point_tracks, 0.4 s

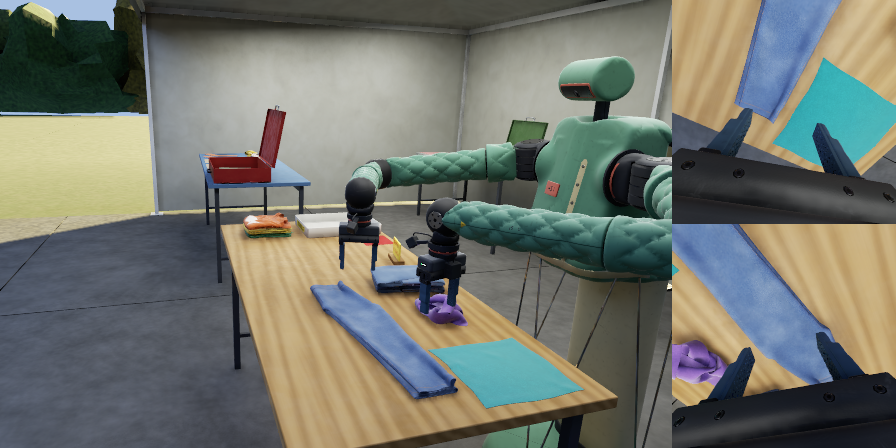R 62 117 1385, -3 97 26, -100 -4 4, 77. L 238 187 1138, -3 97 25, 84 -11 53, 75. Base. Camera 644, 3 -97 -25
0: (358.4, 223.3, 1.354)
1: (373.7, 264.9, 1.383)
2: (339.7, 263.4, 1.387)
10: (441.6, 254.2, 1.107)
11: (451.8, 299.2, 1.163)
12: (422.0, 307.3, 1.113)
base: (0.000, 0.000, 0.000)

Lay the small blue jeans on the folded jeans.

0: (359.0, 229.0, 1.313)
1: (375.6, 272.3, 1.335)
2: (341.2, 269.2, 1.357)
10: (445.1, 255.4, 1.114)
11: (450.2, 298.9, 1.178)
12: (427.3, 309.3, 1.112)
